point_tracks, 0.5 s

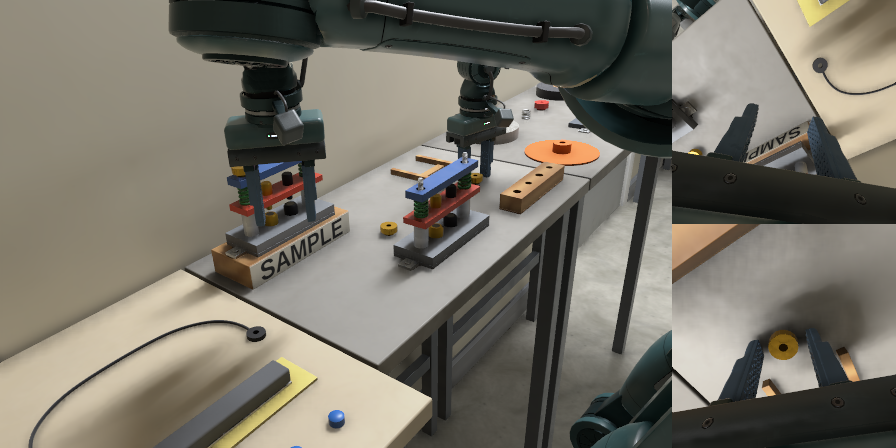R 270 -97 1121, 8 89 44, -83 30 -46, 44. L -63 -14 715, 7 89 45, -100 9 -2, 51. Base. Camera 456, -7 -89 -45
0: (476.2, 112.4, 1.067)
1: (486.0, 168.7, 1.135)
2: (462.0, 177.4, 1.106)
10: (272.9, 116.8, 0.661)
11: (255.5, 213.9, 0.714)
12: (313.2, 208.7, 0.716)
base: (0.000, 0.000, 0.000)

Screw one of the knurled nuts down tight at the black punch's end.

0: (476.3, 114.3, 1.069)
1: (478.7, 173.1, 1.128)
2: (469.6, 176.4, 1.116)
10: (273.2, 116.6, 0.661)
11: (255.8, 213.7, 0.714)
12: (313.5, 208.5, 0.716)
